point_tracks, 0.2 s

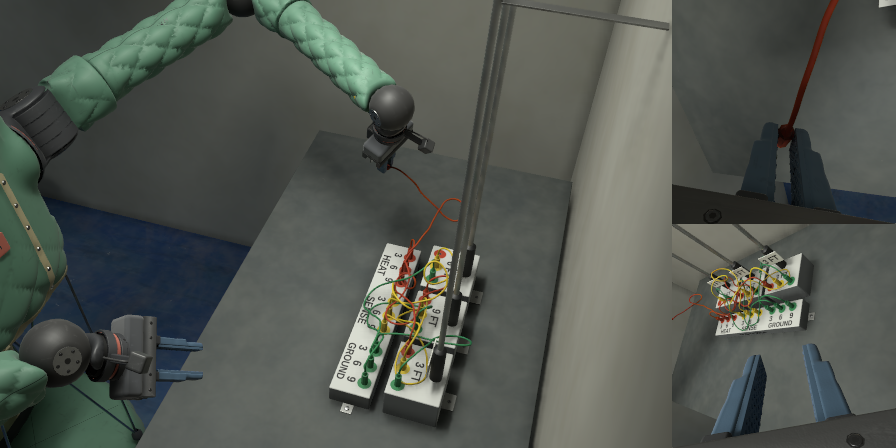R -210 202 1166, 74 16 66, 5 95 -30, 31. L 107 -130 1723, -1 46 89, -65 67 -35, 12. Base. Camera 1249, 1 -74 -68
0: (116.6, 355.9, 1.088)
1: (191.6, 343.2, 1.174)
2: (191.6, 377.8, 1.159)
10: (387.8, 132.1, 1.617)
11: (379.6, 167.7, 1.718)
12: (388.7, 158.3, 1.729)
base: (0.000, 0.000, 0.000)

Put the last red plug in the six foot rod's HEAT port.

0: (116.4, 355.9, 1.087)
1: (191.4, 343.3, 1.174)
2: (191.3, 377.9, 1.159)
10: (382.1, 121.2, 1.593)
11: (382.9, 160.4, 1.690)
12: (388.4, 153.8, 1.698)
